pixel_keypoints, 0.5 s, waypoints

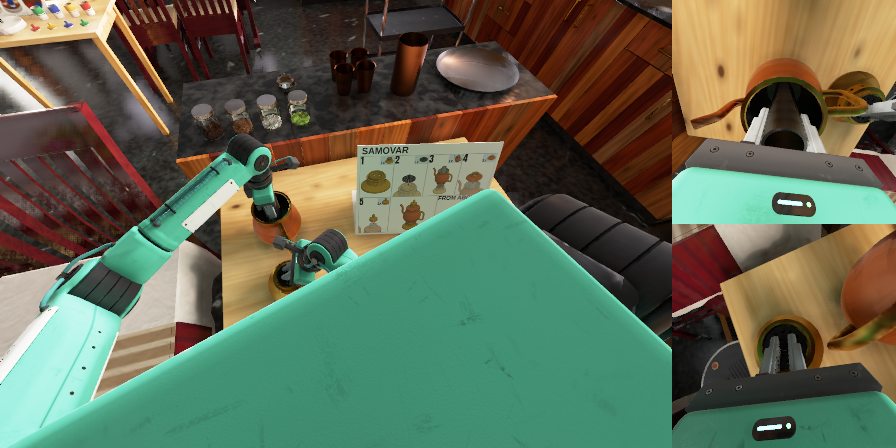R -139 139 707, -58 40 71, 0 -87 49, 13. L -190 -50 729, 0 49 87, 24 84 -48, 44. Base. Camera 769, 0 -49 -87

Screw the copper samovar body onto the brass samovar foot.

R472552491451585485453557500 L424434501436484504433462497
